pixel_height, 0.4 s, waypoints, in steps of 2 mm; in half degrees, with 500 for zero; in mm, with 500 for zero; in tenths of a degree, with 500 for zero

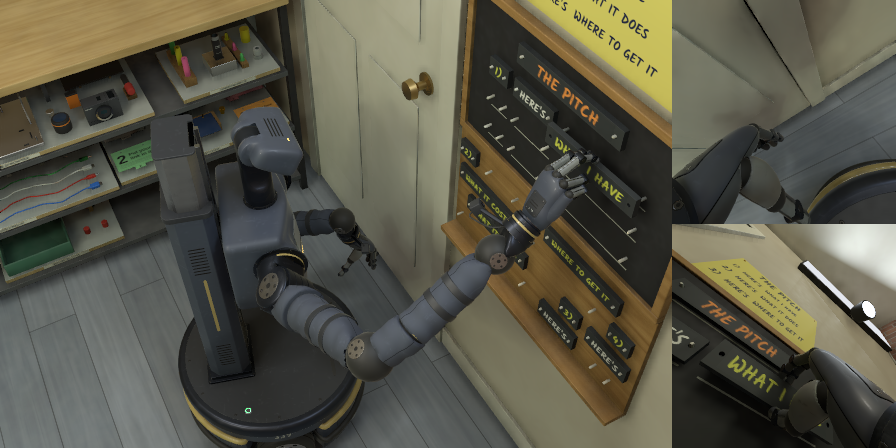R 388 1026 1053, 89 -2 45, -1 -100 -1, 38, tips 15 19 124, 24 72 125, 6 72 125, -10 43 55, -22 42 51. L -46 1874 1540, -29 94 -18, -79 -35 -51, 96, tips 15 12 123, 21 -106 124, 4 -106 125, -13 -107 122, -28 -104 102. Base. Camera 2207, -4 73 68, 100 6 0

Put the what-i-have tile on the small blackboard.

R587168590500501500485t503531491i498485496m500485495r500500500l500500500 L356268166 B500500500
